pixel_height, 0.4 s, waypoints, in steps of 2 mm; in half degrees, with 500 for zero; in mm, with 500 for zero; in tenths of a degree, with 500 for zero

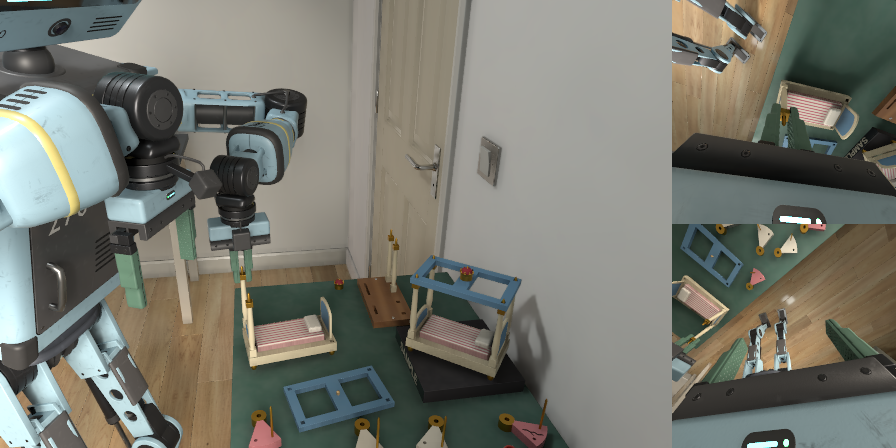R -213 336 568, 0 100 -1, -24 -1 -97, 110. L -180 531 889, 0 100 0, 96 0 29, 12. Base. Camera 1496, 0 43 90, 100 -1 0

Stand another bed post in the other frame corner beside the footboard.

R163271580 L242281475500500500495 B500500500
